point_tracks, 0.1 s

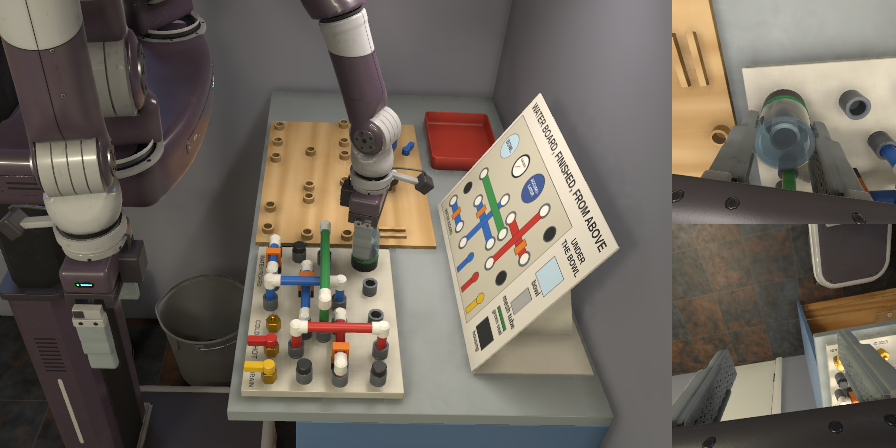R -254 113 767, -4 77 63, -1 -63 77, 94. L 51 30 1166, -4 77 63, -24 61 -76, 47. Base. Camera 828, 4 -77 -63
0: (94.3, 242.3, 0.691)
1: (101.1, 360.5, 0.723)
2: (125.9, 286.0, 0.811)
10: (369.3, 184.3, 1.090)
11: (360.2, 252.2, 1.140)
12: (368.2, 228.3, 1.191)
base: (0.000, 0.000, 0.000)

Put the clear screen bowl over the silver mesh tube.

0: (94.7, 242.2, 0.691)
1: (101.4, 360.4, 0.723)
2: (126.2, 285.9, 0.811)
10: (369.8, 184.7, 1.090)
11: (365.7, 255.2, 1.137)
12: (363.5, 225.5, 1.197)
